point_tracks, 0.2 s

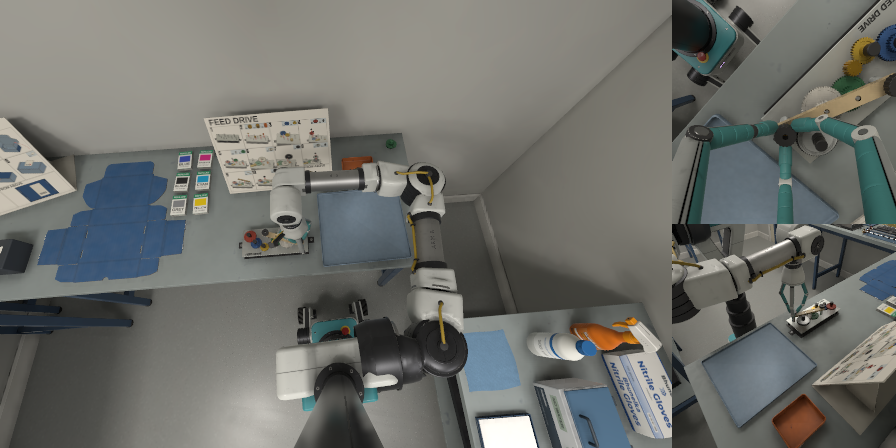R -126 62 948, 0 36 93, -34 -88 34, 19, tips 0 -14 199, 15 7 199, -14 10 199. Base. Camera 1789, 0 -36 -93
0: (294.3, 229.0, 0.836)
1: (300.7, 245.9, 0.941)
2: (297.4, 235.8, 0.955)
3: (0.000, -0.014, 0.199)
4: (0.015, 0.007, 0.199)
5: (-0.014, 0.010, 0.199)
base: (0.000, 0.000, 0.000)

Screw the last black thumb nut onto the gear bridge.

0: (294.2, 228.6, 0.837)
1: (297.9, 243.7, 0.944)
2: (300.2, 237.2, 0.953)
3: (0.000, -0.001, 0.194)
4: (-0.007, -0.002, 0.190)
5: (0.006, -0.002, 0.191)
